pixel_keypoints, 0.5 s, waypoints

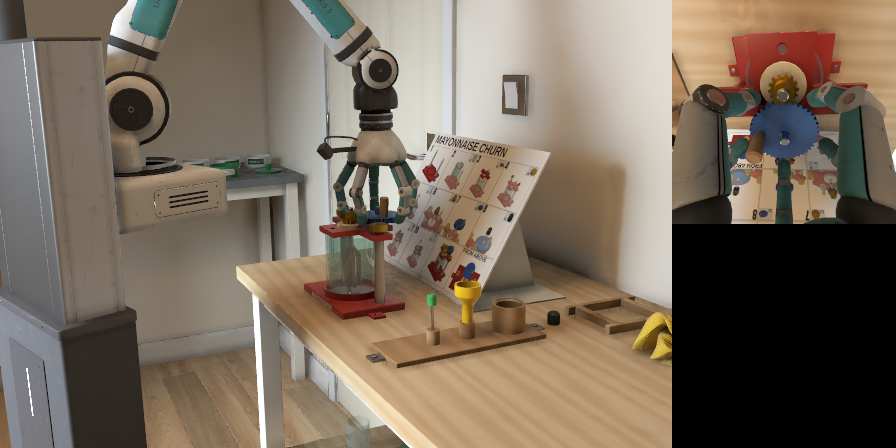R 76 -22 1366, 3 98 21, 55 -19 81, 92, tips 0 -54 146, 51 -17 146, 32 44 146, -31 44 146, -51 -16 146. Base. Camera 1285, -3 -98 -22

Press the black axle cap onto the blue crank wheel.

R536351485524459490554445482t500507501i493502501m496494501r504494501l507502501 B500500500
